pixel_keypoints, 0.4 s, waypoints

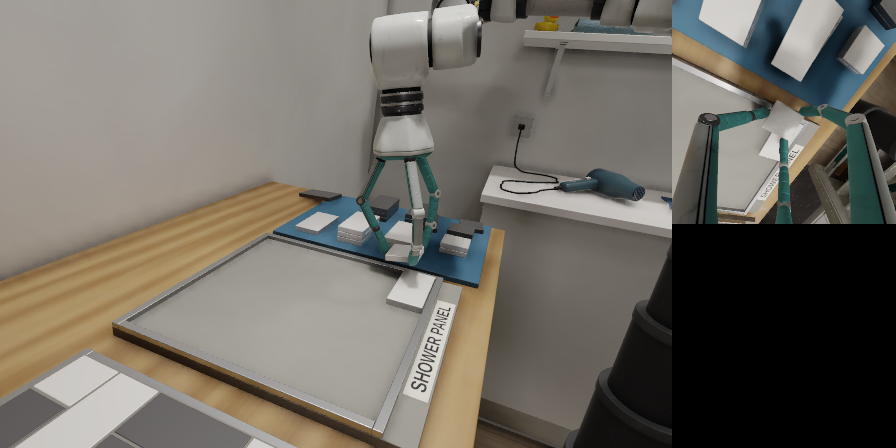R 109 39 622, 8 95 29, 91 5 -41, 53, tips 0 -31 199, 29 17 200, -29 16 199. Base. Camera 303, 8 -93 -36

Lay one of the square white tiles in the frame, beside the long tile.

R541426477531543469568544476t500504499i493497499m507497499 B500500500
